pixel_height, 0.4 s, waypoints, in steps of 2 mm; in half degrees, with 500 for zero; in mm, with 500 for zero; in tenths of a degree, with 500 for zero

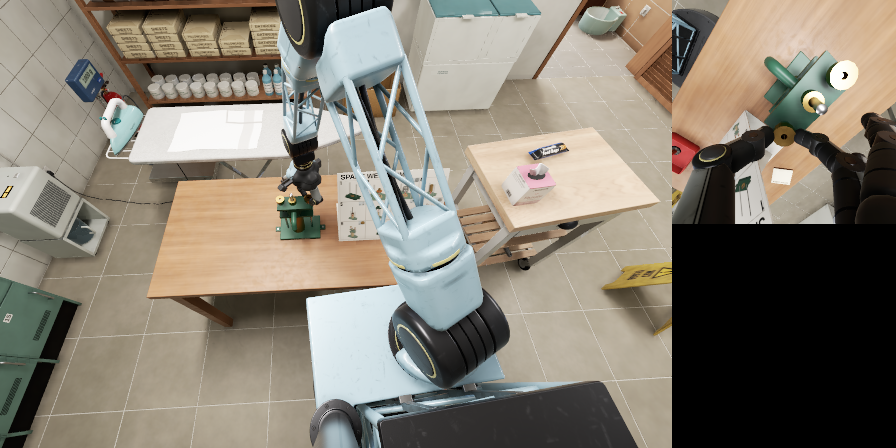R -101 848 594, 0 100 1, -65 -1 76, 23, tips 0 -24 175, 30 106 170, 0 22 176, -30 106 170. Base. Camera 1882, 0 87 49, 100 0 0

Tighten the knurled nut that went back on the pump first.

R307196518500554500486t500517494i500490505m500475490r500490505 B500500500
